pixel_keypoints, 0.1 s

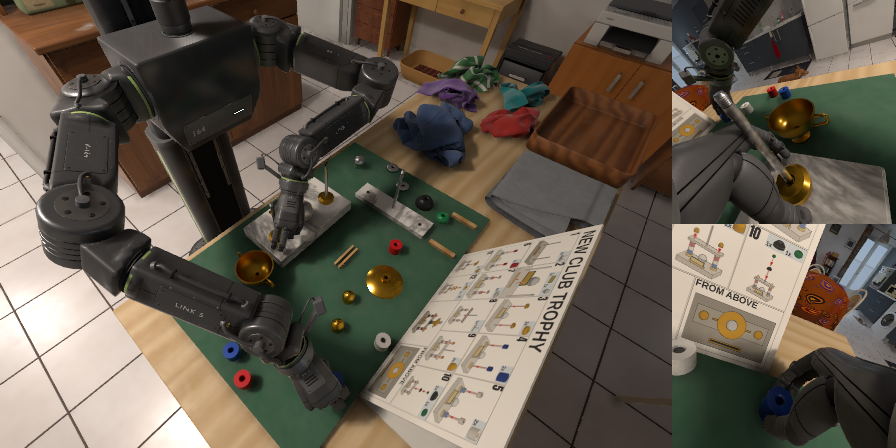R -3 290 568, 21 46 86, 55 68 -49, 22, tips 13 20 104, 20 55 105, 5 55 105, -8 34 48, -18 34 43. L -137 25 731, -30 59 75, -5 -79 61, 55, tips 12 -5 105, 20 -72 106, 5 -73 105, -8 -34 55, -18 -33 50. Base. Camera 657, 3 -61 -79

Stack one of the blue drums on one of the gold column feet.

R480713491494708486502728499t502515496i499490497m500494498r499500499l500500500 L453451462443485465442521469t500500500i500500500m500503500r500500500l500500500 B500500500
